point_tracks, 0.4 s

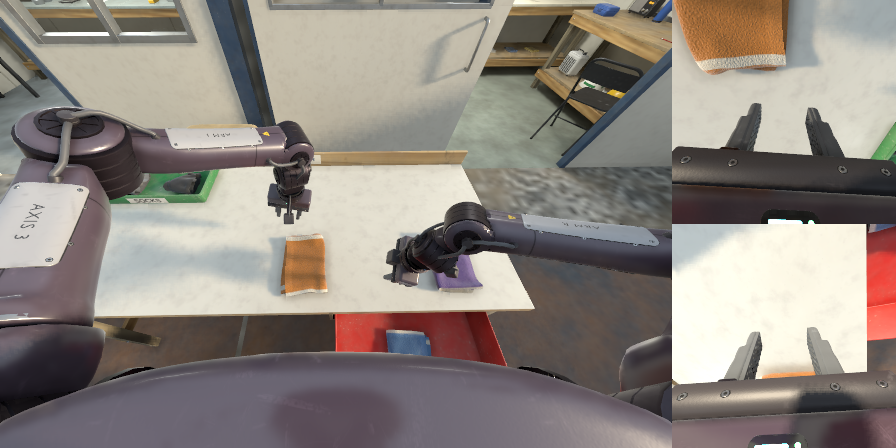R 151 121 629, -20 33 92, -24 90 -37, 48. L -147 -31 694, -22 41 88, -97 -14 -18, 47. Base. Head 0 54. Camera 1509, 0 -58 -82
0: (410.9, 258.3, 0.518)
1: (390.7, 254.5, 0.641)
2: (387.1, 278.1, 0.616)
10: (289.3, 192.3, 0.588)
11: (276.6, 211.2, 0.688)
12: (298.6, 214.5, 0.700)
base: (0.000, 0.000, 0.000)
head: (-0.001, 0.949)

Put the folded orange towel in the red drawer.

0: (403.0, 263.9, 0.512)
1: (386.5, 259.4, 0.637)
2: (376.7, 280.8, 0.611)
10: (295.7, 194.8, 0.593)
11: (282.4, 213.6, 0.694)
12: (304.2, 216.5, 0.706)
